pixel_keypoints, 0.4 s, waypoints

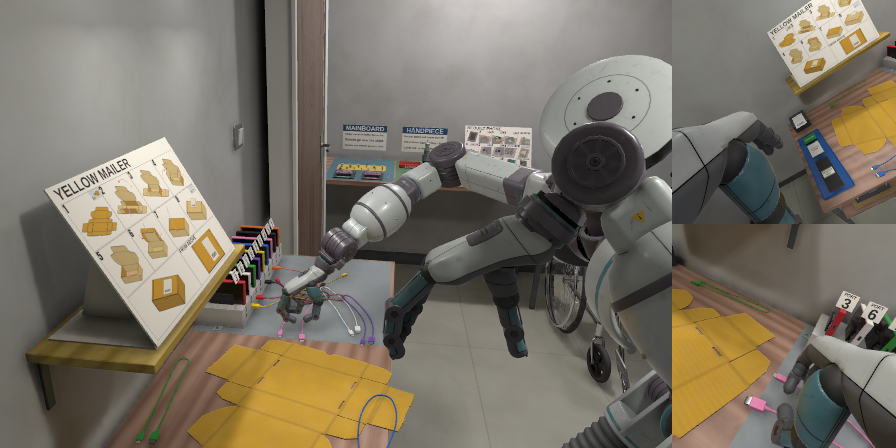R -104 286 1513, 0 99 10, -100 0 -2, 6, tips 24 39 133, 26 78 135, 9 55 93. L 145 140 626, -2 94 35, 100 4 -6, 119, tips 21 14 152, 30 -130 154, 6 -130 154. Base. Camera 825, 2 -94 -35

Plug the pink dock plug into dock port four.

R464602495468663495462662496t500500500i500501500m500500500 L630535500 B500500500
